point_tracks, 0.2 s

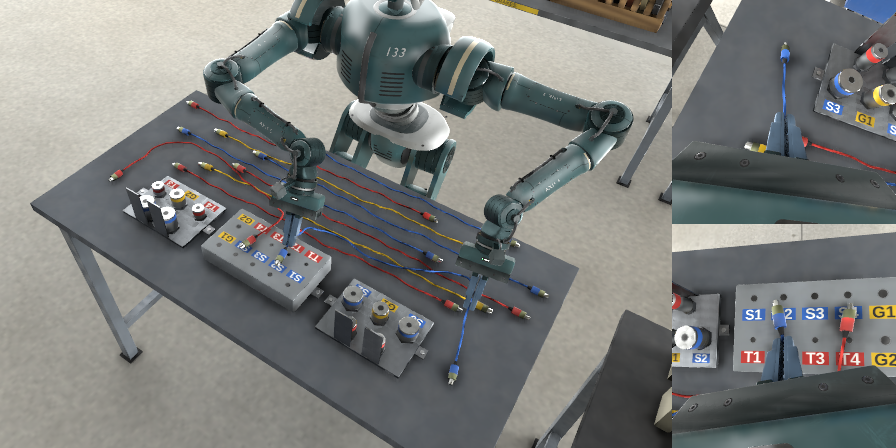R -106 37 1282, -22 92 33, -93 -30 22, 3. L 288 169 1205, -27 93 25, -90 -33 28, 2. Base. Camera 1069, 3 -67 -74
0: (298.7, 189.8, 1.242)
1: (293.1, 240.7, 1.279)
2: (283.8, 237.6, 1.284)
10: (488.1, 250.5, 1.175)
11: (464.4, 300.1, 1.208)
12: (474.5, 303.9, 1.202)
base: (0.000, 0.000, 0.000)

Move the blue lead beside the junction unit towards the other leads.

0: (300.5, 192.1, 1.258)
1: (294.4, 242.1, 1.296)
2: (286.4, 239.4, 1.300)
10: (487.5, 250.1, 1.196)
11: (464.2, 298.8, 1.229)
12: (473.1, 302.3, 1.223)
